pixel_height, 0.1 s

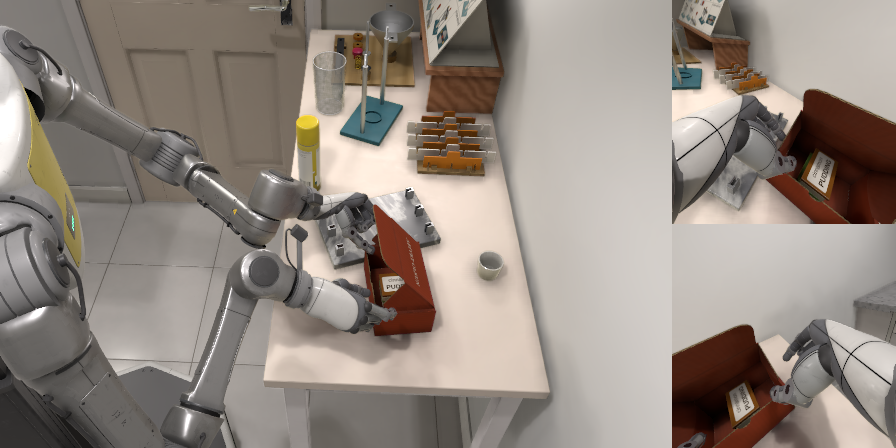R 77 890 617, 59 65 48, 68 -8 -73, 28, tips 14 21 134, 16 84 134, 7 46 77, -11 44 70. L 82 908 774, 59 69 -42, -57 -1 -82, 15, tips 15 -30 134, 16 -76 134, 7 -45 77, -11 -43 70. Base. Camera 1011, 0 74 67, 100 0 0

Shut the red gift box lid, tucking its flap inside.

R375313121492504481512t498489500i500506502m499500503r500499501 L369236115501499500497t500500500i500505501m500500502r500500501 B500500500
